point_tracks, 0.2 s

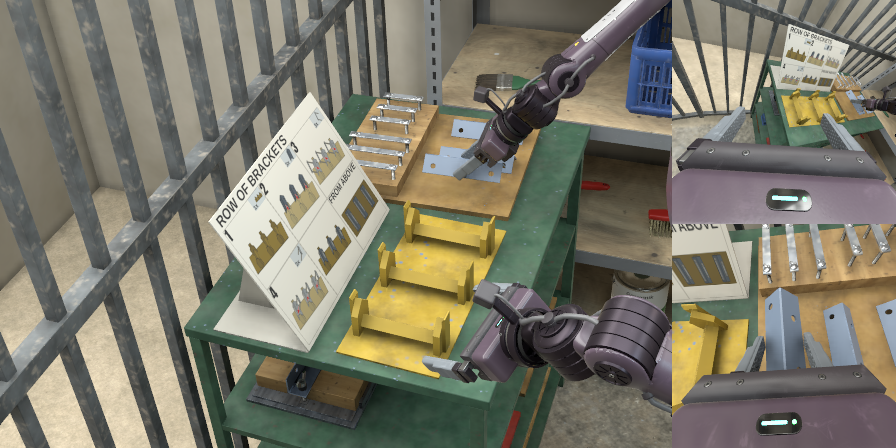R 260 -121 1968, -56 48 68, 35 -61 71, 56. L 159 134 1253, -49 1 87, 59 -73 34, 110. Base. Camera 1238, -9 -78 -62
0: (503.3, 131.2, 1.886)
1: (458.6, 174.0, 1.941)
2: (467.9, 152.8, 1.995)
10: (518.8, 334.7, 1.148)
11: (485.0, 288.7, 1.275)
12: (430.0, 366.1, 1.230)
base: (0.000, 0.000, 0.000)

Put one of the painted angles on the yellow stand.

0: (499.6, 126.2, 1.844)
1: (454.6, 168.5, 1.903)
2: (463.3, 149.8, 1.949)
10: (519.1, 335.2, 1.147)
11: (485.3, 289.1, 1.274)
12: (430.3, 366.6, 1.230)
